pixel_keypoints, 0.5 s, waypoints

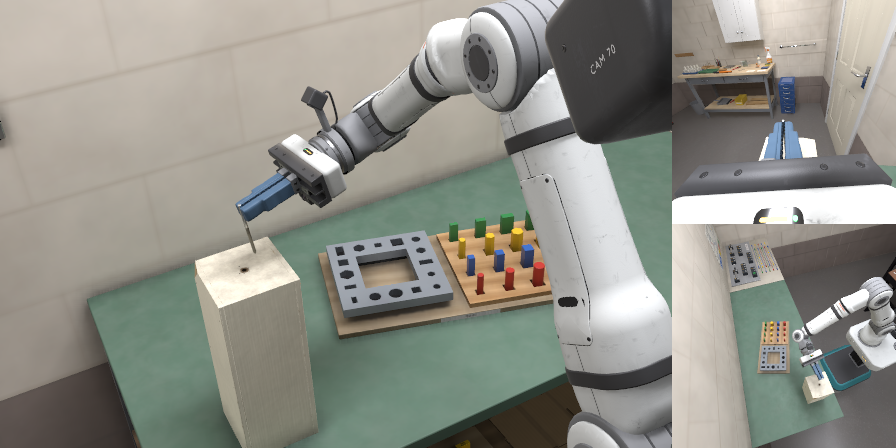R -115 -20 1039, -79 55 -28, -56 -44 70, 3. Camera 1738, -7 -82 -56

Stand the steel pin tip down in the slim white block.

R483436514412497505405488502
